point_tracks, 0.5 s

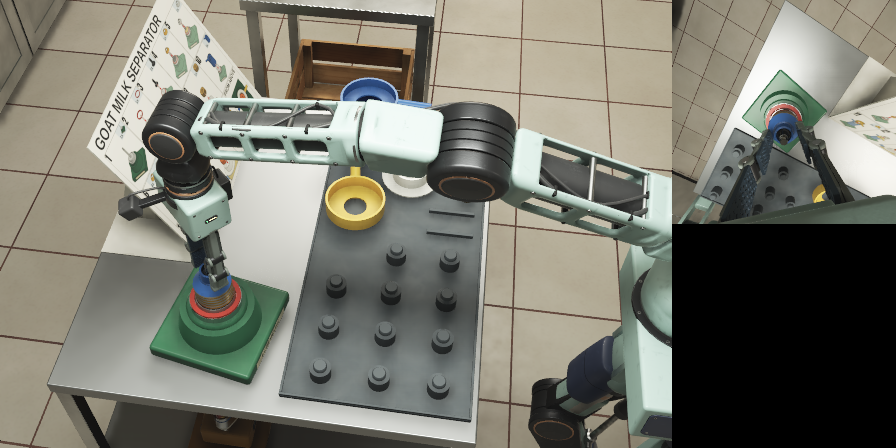R -186 61 1238, 2 63 77, -59 -62 52, 42. Base. Camera 2028, -2 -63 -78
0: (195.2, 211.6, 1.145)
1: (218.2, 278.5, 1.222)
2: (196.5, 251.2, 1.254)
base: (0.000, 0.000, 0.000)

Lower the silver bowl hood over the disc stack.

0: (242.6, 178.0, 1.178)
1: (270.5, 254.3, 1.244)
2: (232.3, 210.9, 1.298)
